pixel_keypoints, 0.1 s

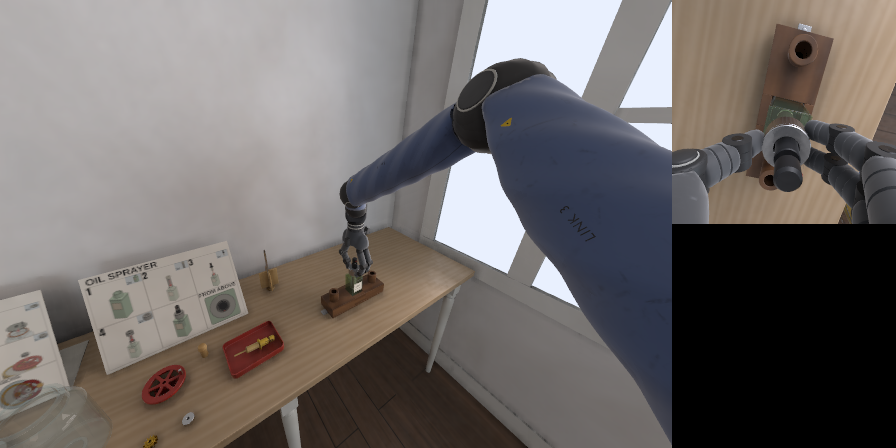R 73 177 903, 1 90 44, 69 32 -65, 36, tips 0 -30 176, 15 30 177, -15 29 178. Base. Camera 716, 0 -90 -44

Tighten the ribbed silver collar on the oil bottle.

R518525500513560494521567505t500514496i500489497m500490497 B500500500
